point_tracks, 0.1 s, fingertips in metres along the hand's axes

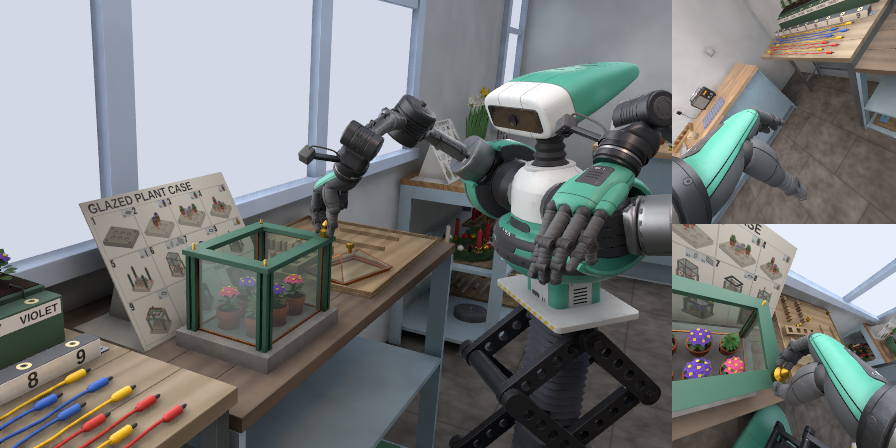R -20 9 1252, -5 96 27, -44 -26 86, 21, tips 14 28 124, 24 64 125, 6 65 125, -11 43 56, -22 42 51. L 302 52 806, -4 97 26, 81 -12 57, 96, tips 15 12 123, 21 -106 124, 4 -106 125, -13 -107 122, -28 -104 102. Base. Camera 550, 5 -96 -26
0: (327.5, 169.5, 1.220)
1: (329.3, 230.2, 1.235)
2: (320.8, 224.8, 1.270)
3 thumb: (0.014, 0.028, 0.124)
4 index: (0.024, 0.064, 0.125)
5 middle: (0.006, 0.065, 0.125)
6 ring: (-0.011, 0.043, 0.056)
7 little: (-0.022, 0.042, 0.051)
10: (578.2, 172.5, 0.776)
11: (590.3, 256.0, 0.840)
12: (537.5, 269.6, 0.773)
13 thumb: (0.015, 0.012, 0.123)
14 index: (0.021, -0.106, 0.124)
15 middle: (0.004, -0.106, 0.125)
16 ring: (-0.013, -0.107, 0.122)
17 little: (-0.028, -0.104, 0.102)
base: (0.000, 0.000, 0.000)

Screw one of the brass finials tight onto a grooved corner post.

0: (327.6, 168.7, 1.219)
1: (332.5, 229.3, 1.236)
2: (317.5, 224.2, 1.267)
3 thumb: (0.014, 0.026, 0.124)
4 index: (0.024, 0.067, 0.125)
5 middle: (0.006, 0.067, 0.125)
6 ring: (-0.011, 0.043, 0.055)
10: (578.4, 172.3, 0.776)
11: (590.4, 255.9, 0.840)
12: (537.6, 269.4, 0.773)
